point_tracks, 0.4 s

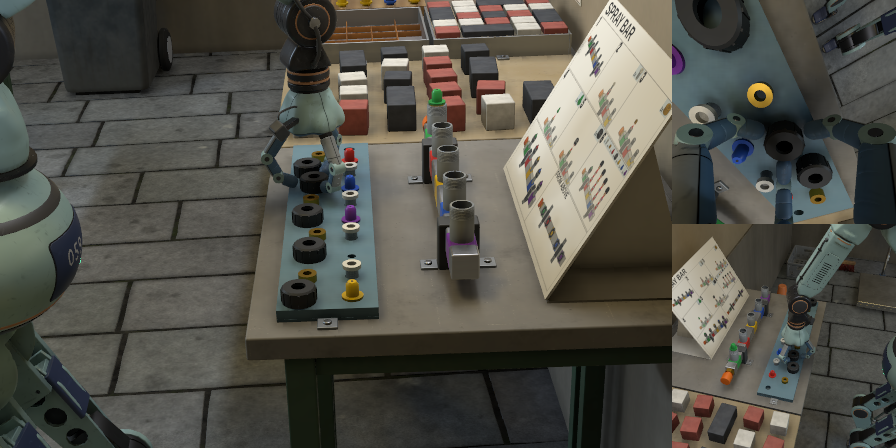R -31 -57 1636, 5 91 42, -54 -33 78, 47, tips 0 -32 132, 27 16 132, -28 16 132. Base. Camera 647, -4 -91 -41
0: (309.3, 105.9, 1.586)
1: (326.0, 191.1, 1.610)
2: (301.9, 177.2, 1.662)
3: (0.000, -0.032, 0.132)
4: (0.027, 0.016, 0.132)
5: (-0.028, 0.016, 0.132)
base: (0.000, 0.000, 0.000)

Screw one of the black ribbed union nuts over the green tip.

0: (309.1, 105.7, 1.586)
1: (321.7, 188.5, 1.619)
2: (305.7, 179.3, 1.653)
3: (0.000, -0.024, 0.132)
4: (0.022, 0.013, 0.132)
5: (-0.022, 0.013, 0.132)
